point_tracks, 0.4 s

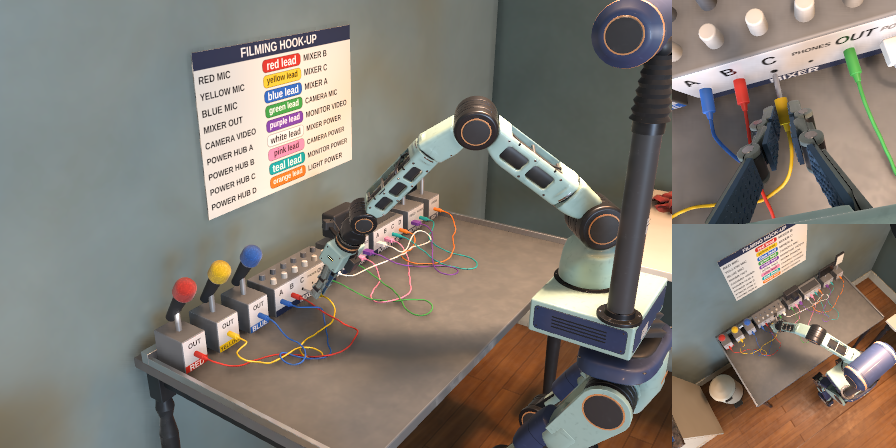R -43 172 1779, -38 68 62, 61 -32 73, 13. Base. Camera 899, -3 -92 -39
0: (336.2, 258.8, 1.704)
1: (314.8, 290.9, 1.767)
2: (322.5, 286.1, 1.790)
base: (0.000, 0.000, 0.000)

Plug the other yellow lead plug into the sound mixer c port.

0: (332.8, 257.5, 1.710)
1: (313.1, 288.5, 1.777)
2: (317.9, 285.6, 1.792)
